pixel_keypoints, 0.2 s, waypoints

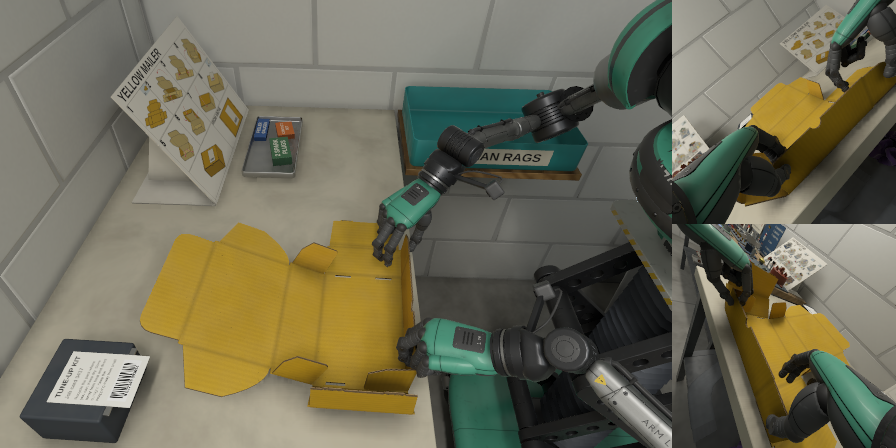R 118 52 836, -15 78 60, -78 28 -56, 54, tips 15 12 124, 24 81 125, 6 82 125, -10 40 66, -22 40 59. L 127 207 679, -34 59 73, 88 48 3, 0, tips 15 -49 120, 22 -62 124, 5 -58 124, -10 -43 56, -22 -42 51. Base. Camera 670, 2 -72 -69

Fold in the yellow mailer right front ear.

R546474483546541486526567479i500500500m500500500r500500500l500500499 L621656510586709509575700509t495476485i499519493m499517491r500500500l500500500 B500500499
